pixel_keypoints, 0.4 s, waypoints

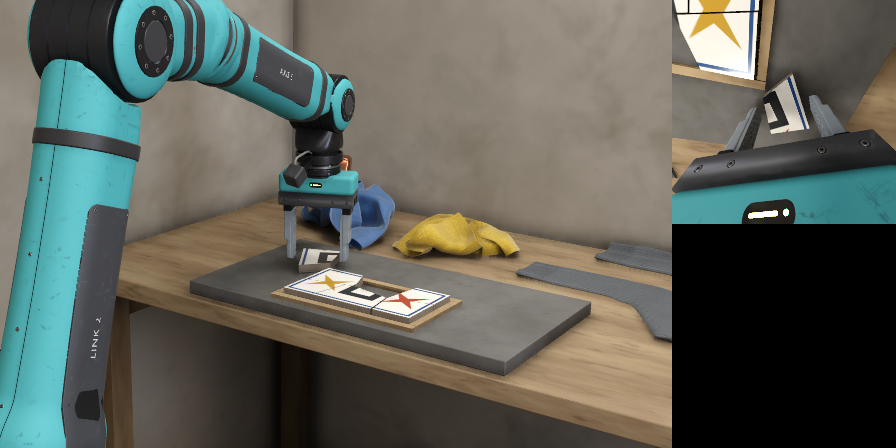R -28 40 1672, -2 96 27, -98 -7 16, 69. Camera 532, 2 -96 -27

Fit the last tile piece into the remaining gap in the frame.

R482424500
